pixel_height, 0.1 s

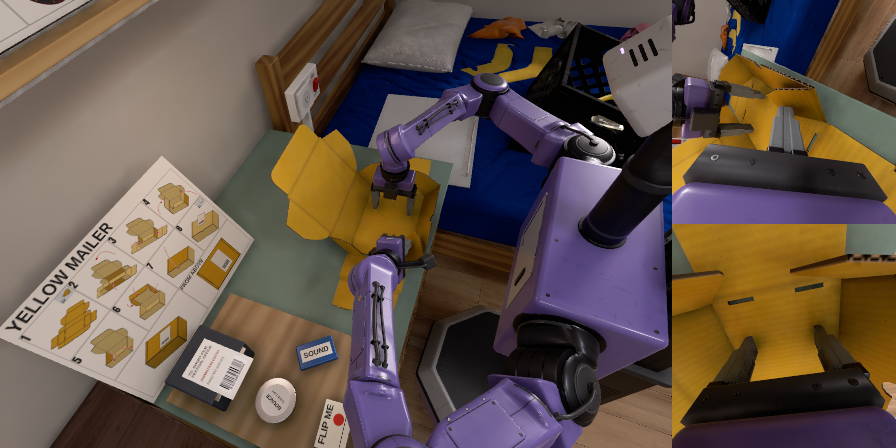R 80 736 600, 0 100 0, 95 0 -32, 80. L 92 708 458, 40 57 72, -1 79 -61, 0. Base. Camera 751, -8 80 60, 100 10 0

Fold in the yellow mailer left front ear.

R392207007500500500501 L389247062496500504500 B500500500
